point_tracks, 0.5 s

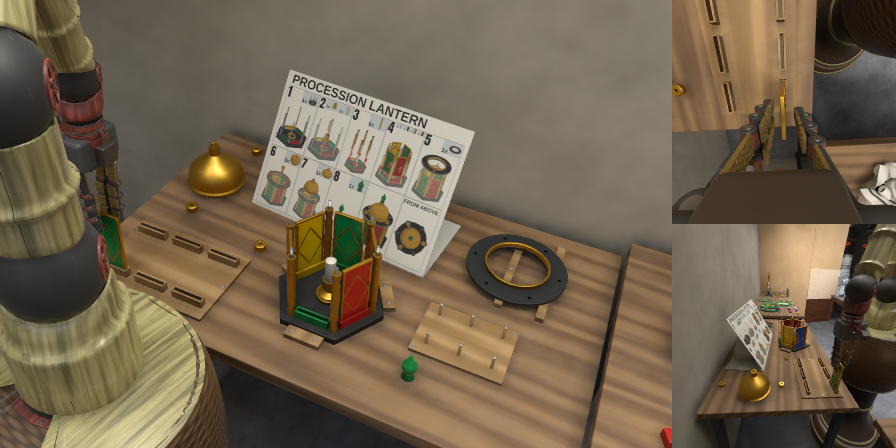R -422 -15 1207, -5 78 62, -43 55 -72, 28. Base. Camera 929, 4 -76 -65
0: (90.7, 159.0, 1.132)
1: (111.5, 207.7, 1.224)
2: (93.5, 221.9, 1.189)
base: (0.000, 0.000, 0.000)

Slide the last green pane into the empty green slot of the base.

0: (90.7, 158.6, 1.133)
1: (106.4, 211.5, 1.214)
2: (98.9, 217.4, 1.200)
